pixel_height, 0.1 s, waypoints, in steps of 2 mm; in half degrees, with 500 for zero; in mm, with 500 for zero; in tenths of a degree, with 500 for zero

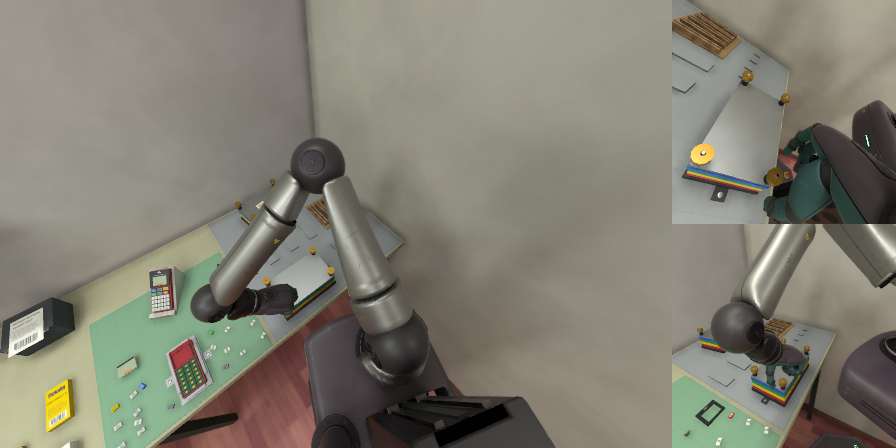R -158 671 214, 0 100 1, 90 0 43, 40, tips 15 9 124, 15 85 125, 6 44 74, -10 40 65, -21 39 59. Base. Camera 1641, 0 80 61, 100 0 0

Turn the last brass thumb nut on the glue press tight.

R280300508500453499500t500499500i500500500m500500501r500500501l500500500 B500500500
